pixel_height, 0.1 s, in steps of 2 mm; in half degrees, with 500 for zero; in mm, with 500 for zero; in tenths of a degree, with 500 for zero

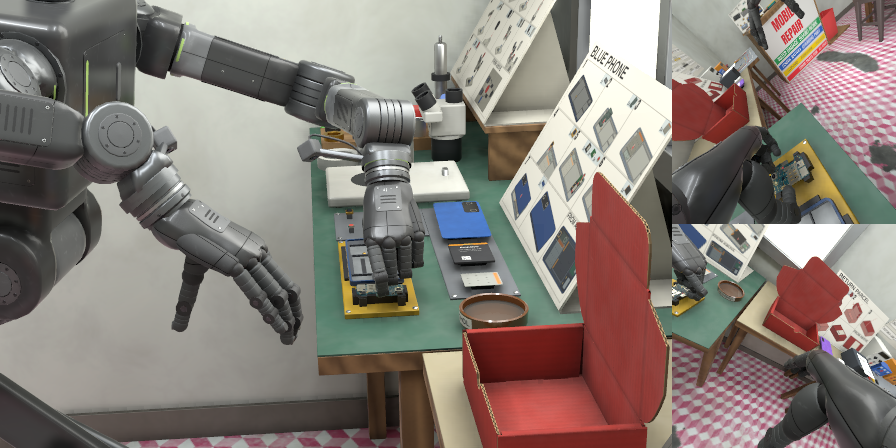R -125 461 972, 0 100 0, 99 0 -15, 96, tips 15 -12 123, 21 106 124, 4 106 125, -13 107 122, -28 104 102. L 34 555 1251, 0 100 0, -1 0 100, 28, tips 16 -17 107, 16 -77 107, 6 -44 74, -10 -40 66, -21 -39 60. Base. Camera 1329, -2 35 94, 100 5 0

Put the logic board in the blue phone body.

R234321434 L380294383500500500500t500500500i500500500m500500500r500500500l501500500 B500500500
